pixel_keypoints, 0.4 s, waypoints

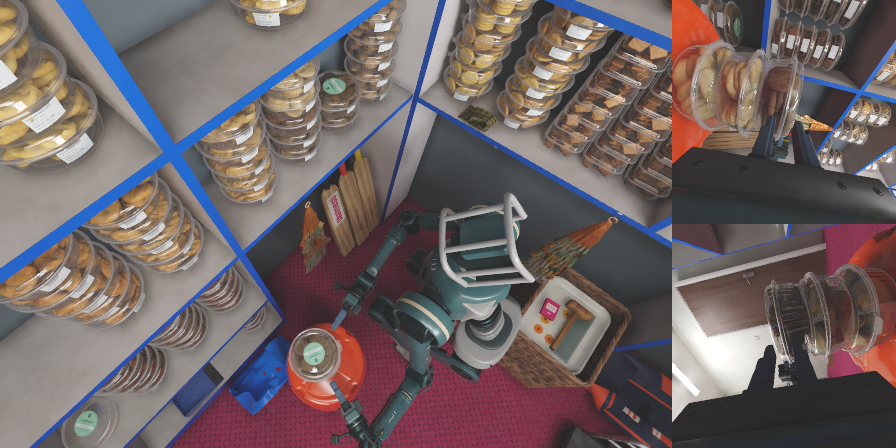R -4 374 1210, -57 74 -36, -1 44 90, 24. L -8 547 1120, -55 -73 40, -1 -47 -88, 24. Camera 1876, 0 -46 -89

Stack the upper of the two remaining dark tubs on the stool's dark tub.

R519598450499638447499642449 L519789436497735438497736440
